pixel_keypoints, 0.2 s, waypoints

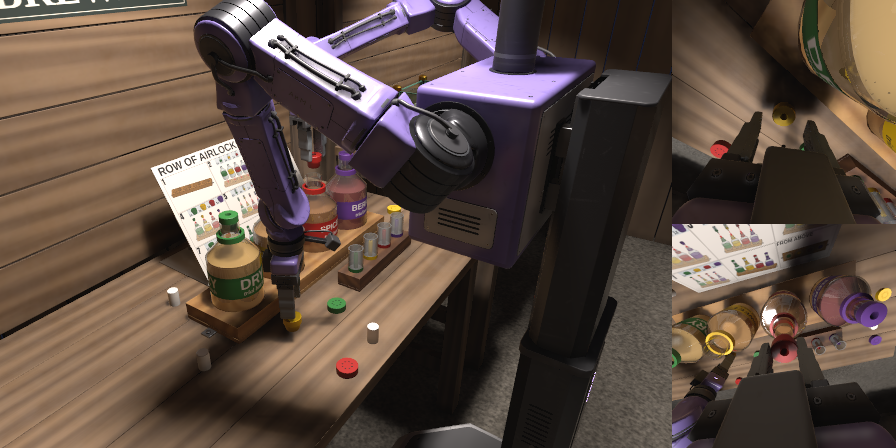R -53 -165 1166, 1 89 46, 63 -37 69, 36. L -91 156 1007, 1 89 46, 7 -46 88, 60. Base. Camera 671, -1 -89 -46

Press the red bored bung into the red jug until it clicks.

R474317501469398503483389498 L450538500 B500500500
